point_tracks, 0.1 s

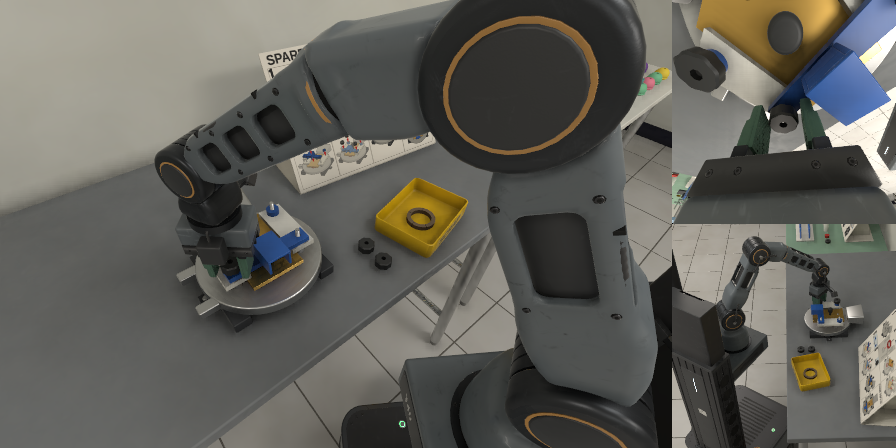R -163 61 541, -2 70 72, 100 4 -1, 39. Base. Camera 529, 2 -70 -71
0: (212.1, 205.8, 0.455)
1: (210.9, 261.8, 0.541)
2: (248.9, 263.5, 0.541)
base: (0.000, 0.000, 0.000)

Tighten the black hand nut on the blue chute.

0: (212.3, 205.6, 0.456)
1: (210.3, 267.3, 0.534)
2: (249.2, 258.0, 0.548)
